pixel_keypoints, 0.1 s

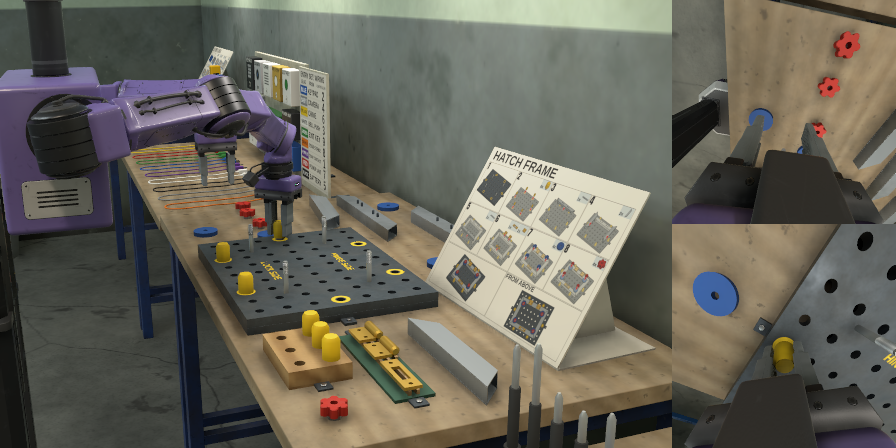R -126 12 1825, 2 96 27, 90 11 -43, 27. L -291 -110 2015, 1 96 27, 95 -10 30, 55. Base. Camera 1384, -1 -96 -27

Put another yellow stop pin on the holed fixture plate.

R441431501436508500450511502 L379360500 B500500500
